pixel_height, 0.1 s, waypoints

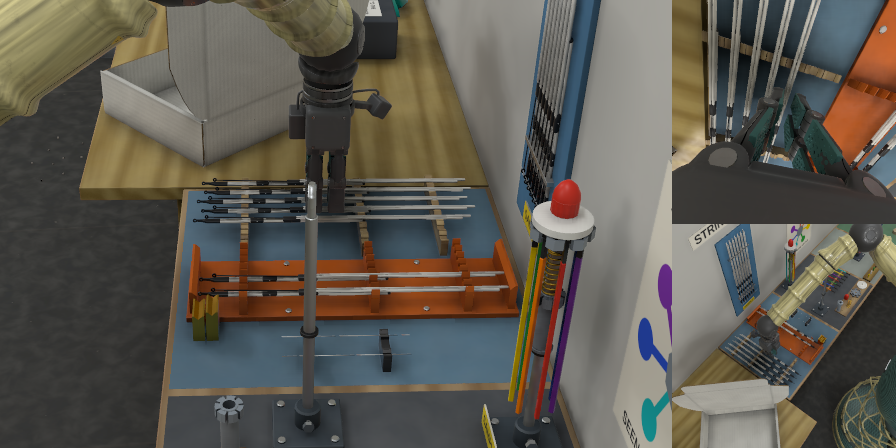R 7 761 1250, 0 100 0, 5 0 -100, 13. Camera 820, 2 54 84, 100 -3 0

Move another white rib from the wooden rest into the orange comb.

R324201049500499500500
